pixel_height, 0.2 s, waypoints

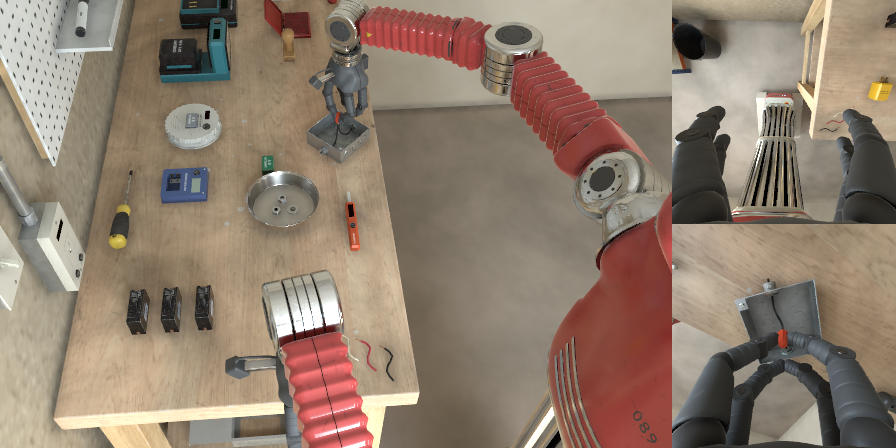R 29 978 1089, 0 100 0, -60 0 80, 6, tips 19 -11 145, 18 10 145, -18 5 145, -18 -4 146. L -29 805 340, 0 100 0, -8 0 100, 126, tips 18 74 147, 18 -74 147, -18 -74 147, -18 74 147. Camera 1055, 1 78 62, 100 -1 0

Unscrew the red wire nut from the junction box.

R344112076500496499497t500499500i500500500r500500500 L307403249
